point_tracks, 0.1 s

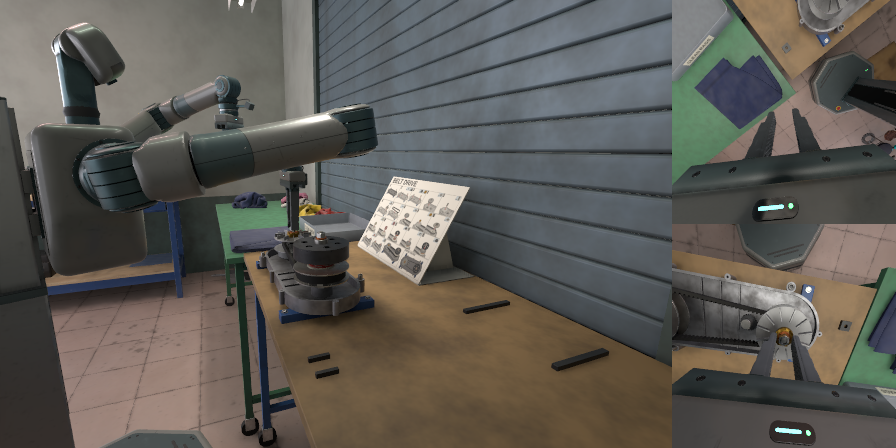R -132 3 1058, 0 98 21, -37 -19 91, 28. L -372 -217 1231, 1 98 21, -17 21 -96, 31. Base. Camera 1188, -1 -98 -21
0: (291.1, 185.0, 1.033)
1: (294.3, 225.4, 1.036)
2: (290.3, 222.4, 1.080)
10: (229.2, 128.0, 1.206)
11: (228.2, 162.9, 1.207)
12: (234.8, 162.3, 1.256)
base: (0.000, 0.000, 0.000)

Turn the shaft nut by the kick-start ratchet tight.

0: (291.0, 185.0, 1.033)
1: (298.2, 224.8, 1.045)
2: (286.4, 223.1, 1.072)
10: (229.2, 128.0, 1.206)
11: (228.2, 162.8, 1.207)
12: (234.8, 162.3, 1.256)
